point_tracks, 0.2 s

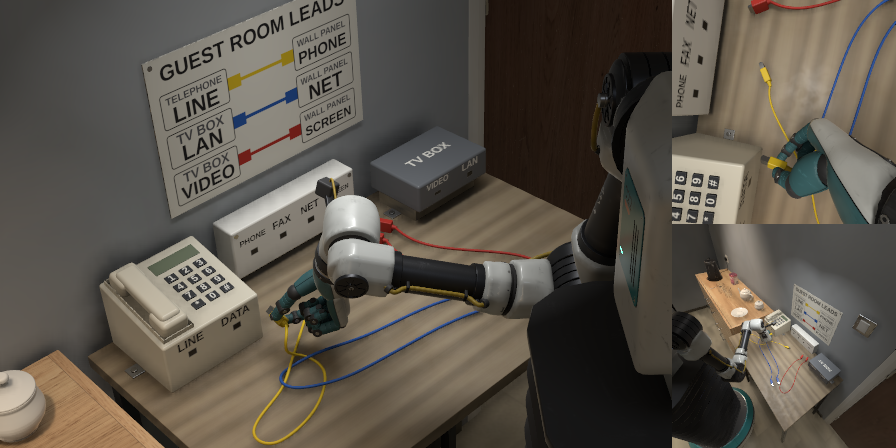R -76 135 1563, -79 51 35, 58 39 72, 0, tips 16 36 123, 18 58 125, 6 45 63, -10 43 56, -22 41 51. Base. Camera 1070, -7 -82 -57
0: (348.1, 275.6, 1.521)
1: (278.4, 313.8, 1.556)
2: (286.8, 318.4, 1.570)
3: (0.016, 0.036, 0.123)
4: (0.018, 0.058, 0.125)
5: (0.006, 0.045, 0.063)
6: (-0.010, 0.043, 0.056)
7: (-0.022, 0.041, 0.051)
base: (0.000, 0.000, 0.000)

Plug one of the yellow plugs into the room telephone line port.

0: (339.0, 299.2, 1.517)
1: (260.2, 329.9, 1.528)
2: (266.3, 336.7, 1.543)
3: (0.020, 0.060, 0.113)
4: (0.020, 0.034, 0.113)
5: (0.006, 0.044, 0.063)
6: (-0.011, 0.043, 0.055)
7: (-0.021, 0.041, 0.051)
